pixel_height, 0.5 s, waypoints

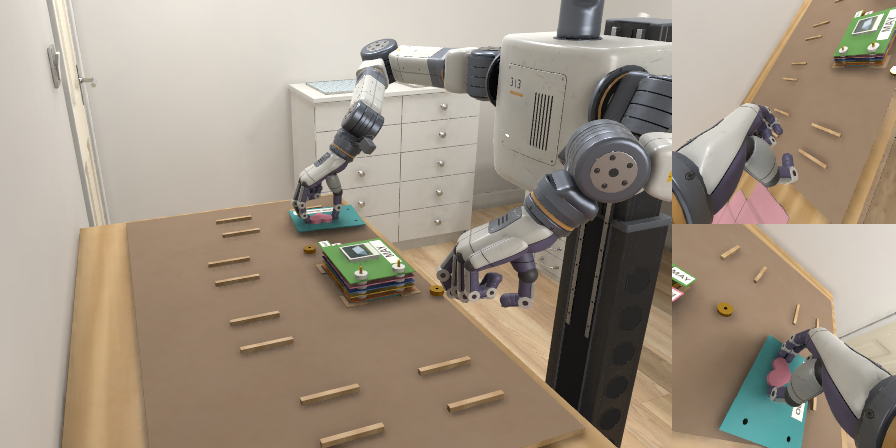R -44 484 1212, 1 100 -1, -97 0 -24, 47, tips 15 12 125, 24 76 125, 7 74 125, -10 40 65, -21 39 59. L 174 372 623, 0 100 0, 97 0 -25, 20, tips 17 -23 107, 17 -71 108, 6 -44 74, -10 -40 66, -21 -39 59. Base. Camera 518, -1 39 92, 100 2 0

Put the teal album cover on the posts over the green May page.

R319214033500500499483t501512499i499494499m499493499r500500495l501501496 L483306147500500500499t500500500i500500500m500500500r500499500l500500500 B500500500
